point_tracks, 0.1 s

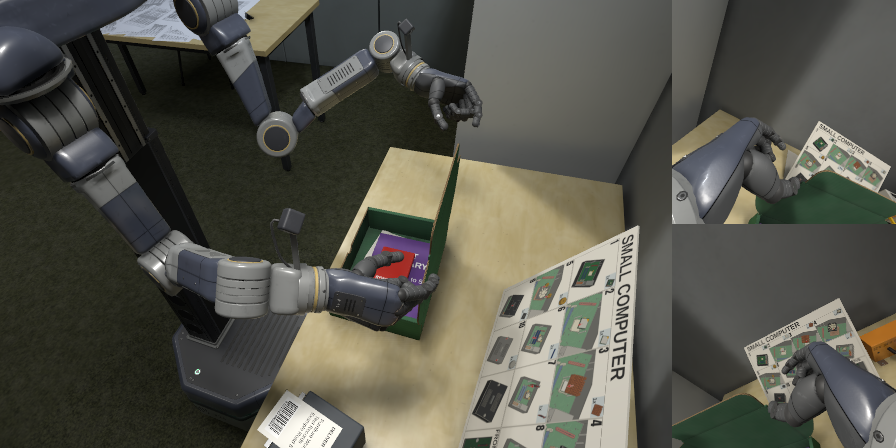R 109 64 605, 68 -27 68, 71 47 -53, 29, tips 15 16 124, 15 77 126, 6 44 74, -10 40 66, -21 39 59. L 241 -198 835, 9 92 -37, -99 11 2, 29, tips 15 -16 124, 15 -77 125, 6 -43 74, -10 -40 66, -22 -40 60. Base. Camera 786, -9 -68 -73
0: (357.3, 301.4, 0.524)
1: (398.9, 259.2, 0.618)
2: (426.7, 277.4, 0.592)
3: (0.015, 0.016, 0.124)
4: (0.015, 0.077, 0.126)
5: (0.006, 0.044, 0.074)
6: (-0.010, 0.040, 0.066)
7: (-0.021, 0.039, 0.059)
10: (447.0, 72.5, 0.879)
11: (446.0, 122.9, 0.835)
12: (471.1, 120.1, 0.834)
13: (0.015, -0.016, 0.124)
14: (0.015, -0.077, 0.125)
15: (0.006, -0.043, 0.074)
16: (-0.010, -0.040, 0.066)
17: (-0.022, -0.040, 0.060)
base: (0.000, 0.000, 0.000)

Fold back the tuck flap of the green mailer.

0: (367.6, 284.0, 0.544)
1: (408.9, 247.4, 0.635)
2: (430.5, 260.8, 0.615)
3: (0.015, 0.022, 0.124)
4: (0.016, 0.071, 0.125)
5: (0.006, 0.043, 0.073)
6: (-0.010, 0.040, 0.065)
7: (-0.021, 0.040, 0.059)
10: (446.2, 81.5, 0.861)
11: (447.1, 133.2, 0.818)
12: (468.4, 130.9, 0.817)
13: (0.015, -0.021, 0.124)
14: (0.015, -0.072, 0.125)
15: (0.006, -0.043, 0.073)
16: (-0.010, -0.040, 0.065)
17: (-0.021, -0.040, 0.060)
